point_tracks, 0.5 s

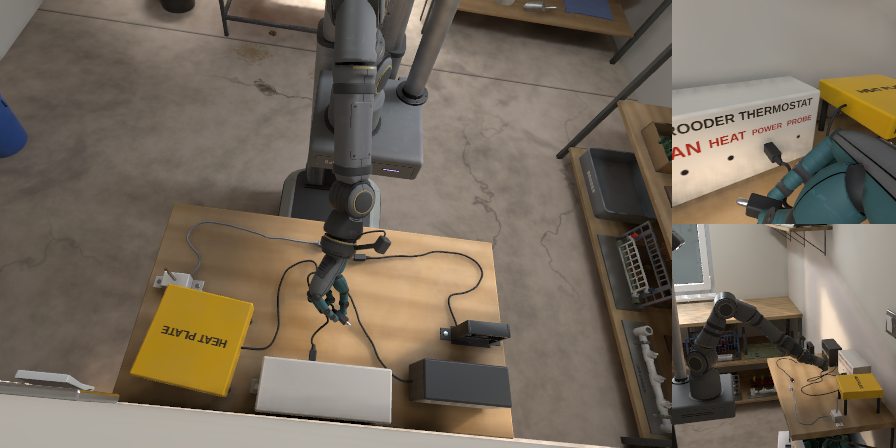R 2 165 689, 29 84 45, -82 47 -33, 2, tips 12 27 104, 13 45 106, 6 37 53. Base. Camera 751, 11 -45 -89
0: (315.0, 261.3, 0.635)
1: (340.8, 310.5, 0.693)
2: (331.1, 316.9, 0.686)
3: (0.012, 0.027, 0.104)
4: (0.013, 0.045, 0.106)
5: (0.006, 0.037, 0.053)
base: (0.000, 0.000, 0.000)

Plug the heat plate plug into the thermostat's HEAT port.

0: (338.0, 271.2, 0.636)
1: (345.2, 328.1, 0.685)
2: (334.4, 329.8, 0.681)
3: (0.014, 0.040, 0.101)
4: (0.016, 0.032, 0.101)
